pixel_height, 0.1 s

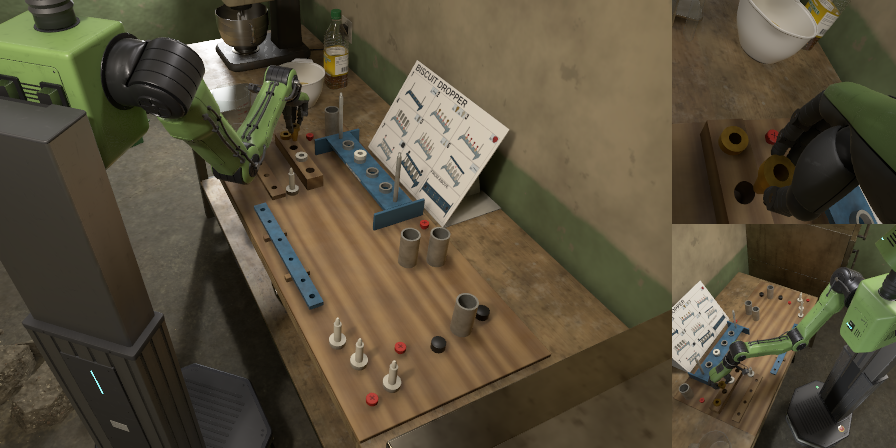R -120 839 1372, 0 100 0, 30 0 96, 27, tips 15 26 124, 24 68 126, 6 69 125, -10 41 58. Base. Camera 969, 0 66 75, 100 0 0

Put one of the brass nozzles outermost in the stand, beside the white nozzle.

R300107188500508500485t502515496i499492498m500493497r500501499 B500500500
